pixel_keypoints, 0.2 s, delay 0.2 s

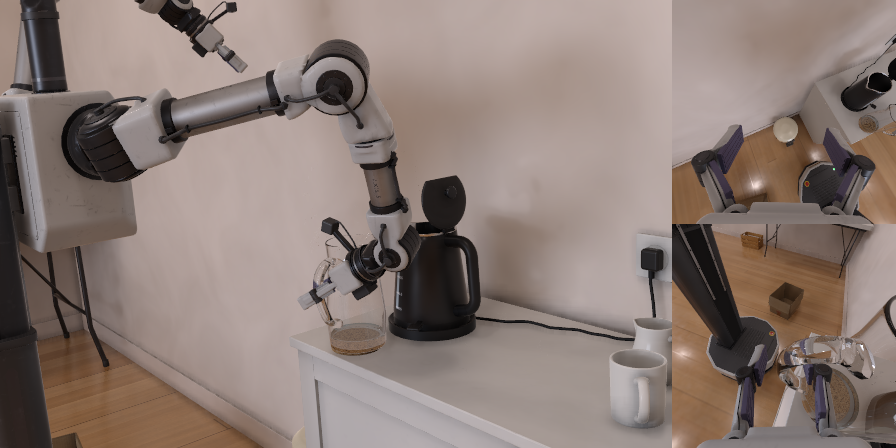R -41 132 1473, -66 43 62, 52 -34 79, 44. L -228 -380 1946, 72 64 27, 19 19 -96, 96. Camera 1361, -7 -98 -20

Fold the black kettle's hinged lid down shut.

R525562494473613495490591495 L370218500409269500405269500
